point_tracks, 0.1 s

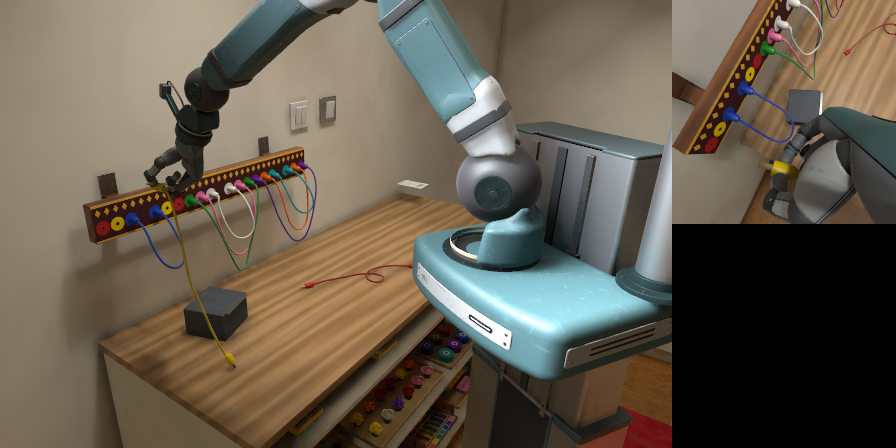R -351 -63 959, -77 63 0, 34 42 84, 4, tips 18 33 107, 20 58 108, 6 45 63. Base. Camera 1506, 0 -93 -37
0: (201.3, 150.9, 0.959)
1: (149.2, 187.2, 0.949)
2: (157.2, 193.0, 0.969)
3: (0.018, 0.033, 0.107)
4: (0.020, 0.058, 0.108)
5: (0.006, 0.045, 0.063)
base: (0.000, 0.000, 0.000)

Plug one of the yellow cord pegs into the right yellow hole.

0: (176.9, 140.6, 0.940)
1: (123.5, 177.5, 0.930)
2: (131.0, 183.2, 0.947)
3: (0.019, 0.044, 0.101)
4: (0.021, 0.047, 0.102)
